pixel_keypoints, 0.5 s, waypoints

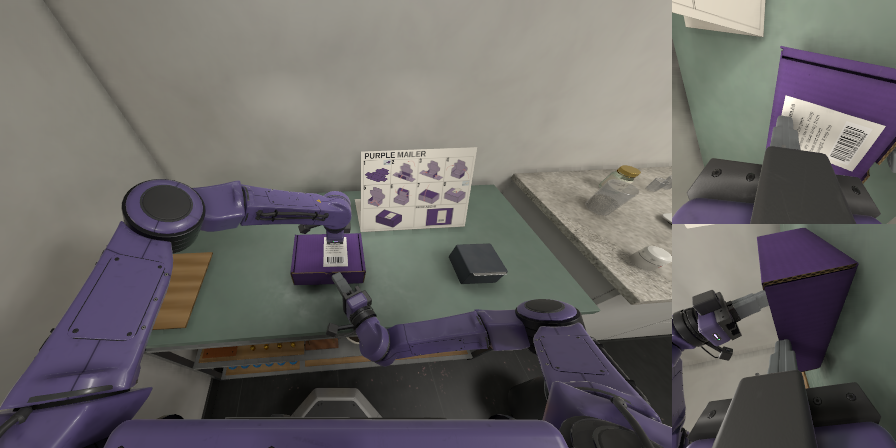R 5 162 670, -47 -60 65, 4 72 69, 0. L -6 44 749, -2 38 93, 3 93 -37, 0. Base. Head 0 49. Camera 1536, 0 -66 -75

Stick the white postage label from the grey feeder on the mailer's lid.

R522628511501574506501582515 L499510478497538472497530475 B500500500
